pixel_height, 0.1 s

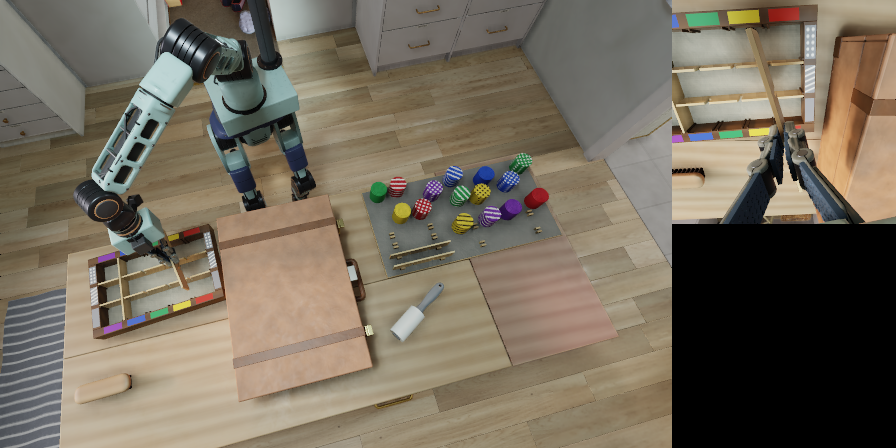R -451 902 265, 10 99 -14, 86 -1 50, 4. Base. Camera 1116, -1 93 37, 100 1 0

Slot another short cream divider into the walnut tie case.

R155264191499508501496 B500500500
